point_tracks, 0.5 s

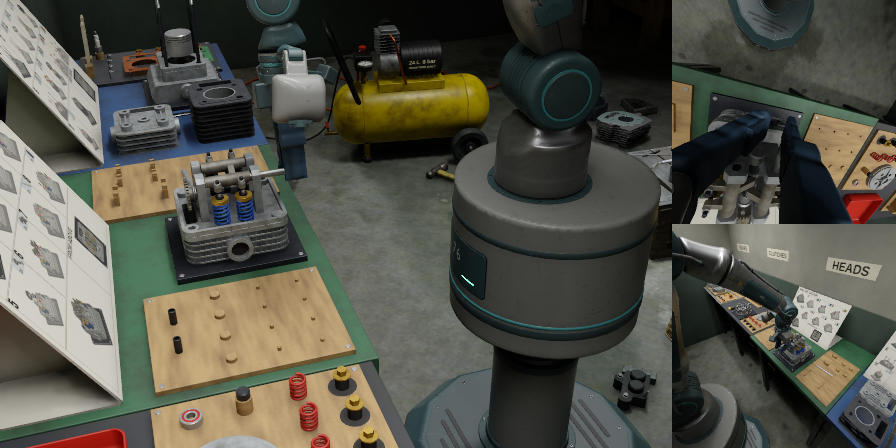R -61 -79 1178, 10 94 31, 26 28 -92, 19. Base. Camera 635, -4 -86 -51
0: (284.1, 88.3, 1.141)
1: (291.0, 166.8, 1.196)
2: (296.6, 172.4, 1.160)
base: (0.000, 0.000, 0.000)

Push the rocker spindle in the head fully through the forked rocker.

0: (265.3, 90.7, 1.134)
1: (272.9, 169.6, 1.189)
2: (278.0, 175.3, 1.154)
